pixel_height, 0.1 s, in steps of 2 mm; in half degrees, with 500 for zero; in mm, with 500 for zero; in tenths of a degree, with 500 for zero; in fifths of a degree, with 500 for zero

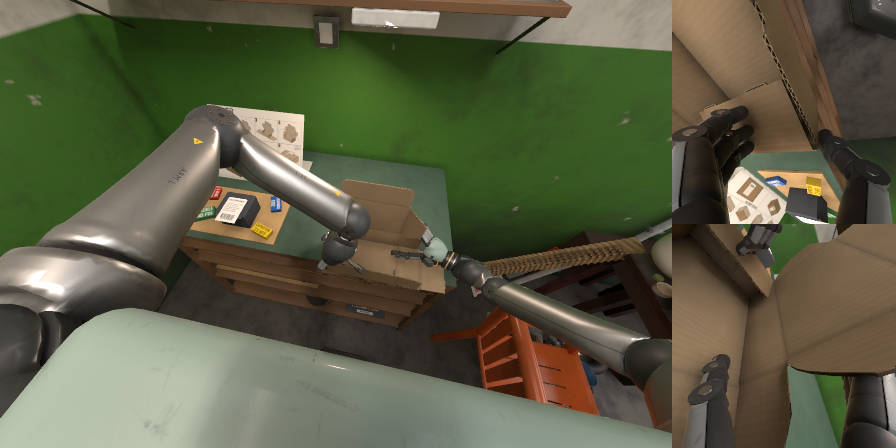R 227 652 412, -77 12 62, 20 -89 42, 126, tips 0 -74 146, 23 74 147, 0 74 147, -23 74 147. L -9 653 346, -8 92 38, -68 23 -69, 73, tips 0 48 145, 23 -48 146, 0 -43 147, -23 -43 147. Base. Head 11 54. Camera 1533, 0 81 58, 100 0 0

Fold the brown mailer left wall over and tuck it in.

R401238435499500497500t500479488i500498500m500500500r500500500 L332251439501511502508t500504500i500497500m500496500r500496500 B500500500
